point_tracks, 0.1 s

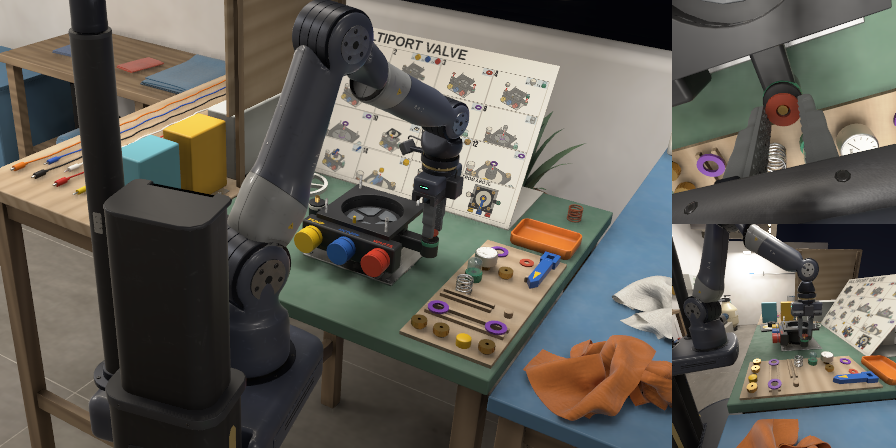R 183 6 1626, -4 88 48, 54 -38 75, 25. Base. Camera 870, 4 -88 -48
0: (437.9, 169.0, 1.568)
1: (426.1, 231.1, 1.609)
2: (436.9, 221.8, 1.643)
base: (0.000, 0.000, 0.000)

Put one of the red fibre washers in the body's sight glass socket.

0: (437.2, 172.8, 1.572)
1: (425.9, 234.5, 1.613)
2: (436.1, 225.7, 1.646)
